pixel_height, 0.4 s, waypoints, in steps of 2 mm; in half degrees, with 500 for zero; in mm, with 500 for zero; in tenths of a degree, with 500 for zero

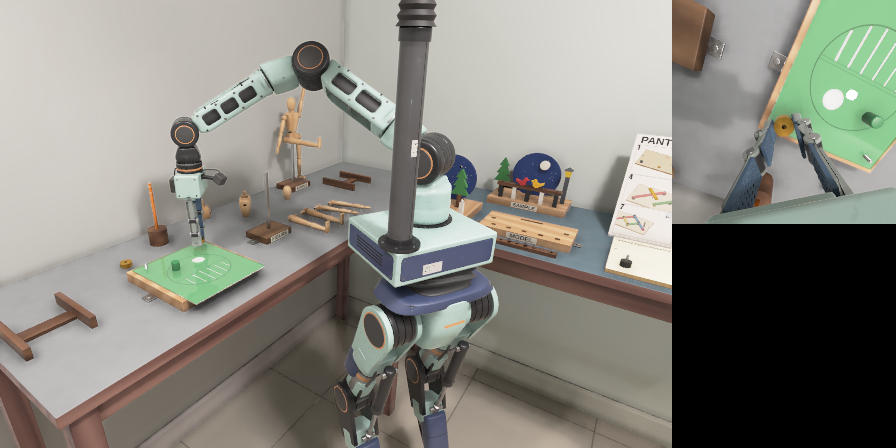R -368 495 1057, 0 100 0, 7 0 -100, 28. Base. Camera 1438, 0 40 92, 100 -1 0

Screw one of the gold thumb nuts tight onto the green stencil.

R197235470500500500472
